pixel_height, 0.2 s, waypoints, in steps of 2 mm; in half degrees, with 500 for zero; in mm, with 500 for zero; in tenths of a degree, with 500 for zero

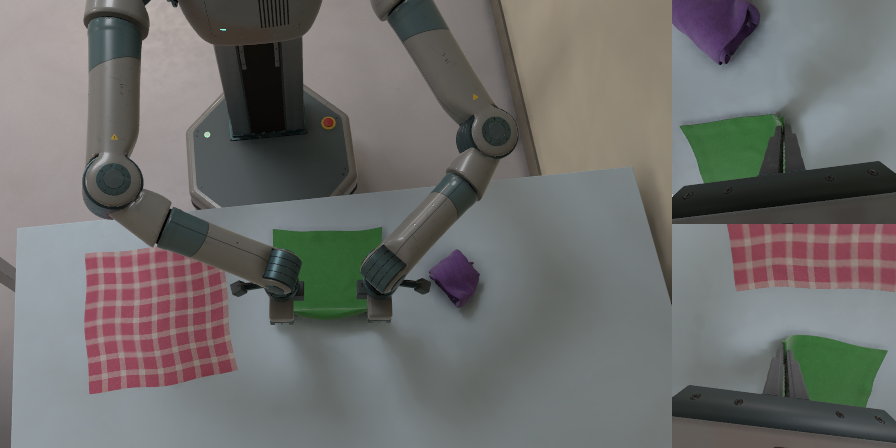R -62 1573 366, 0 100 -6, -2 6 100, 4. L 134 1574 372, 0 100 -6, 2 -6 -100, 4. Base. Camera 2430, 3 94 34, 100 -3 0

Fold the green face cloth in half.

R283290440491500499496 L372288440490499500496 B500500500
